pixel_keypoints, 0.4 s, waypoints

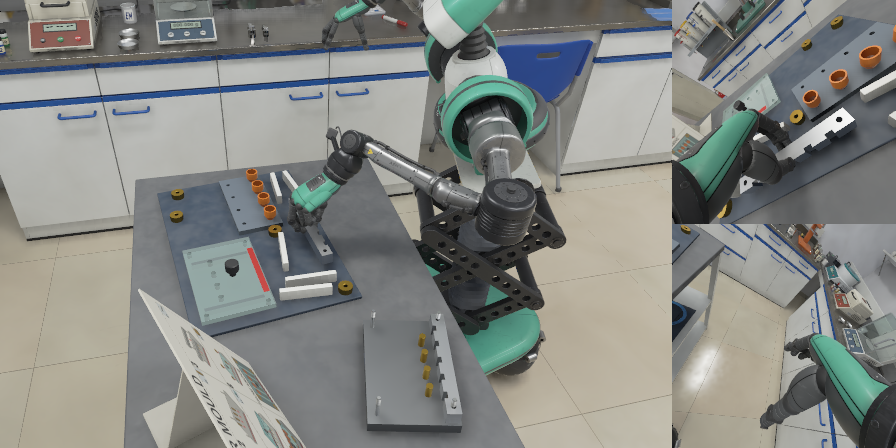R 30 -523 1716, -3 79 61, -100 -4 0, 96, tips 15 -12 123, 21 106 124, 4 106 125, -13 107 122, -28 104 102. L -63 2 1300, -3 79 62, 93 -20 30, 12, tips 15 -32 124, 22 -60 125, 7 -59 125, -10 -41 57, -19 -35 59. Base. Camera 844, 3 -79 -61

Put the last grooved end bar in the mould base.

R511172500 L494459373499532379488534383t504469486i498515494m498516491r500500499l501500500 B500500500
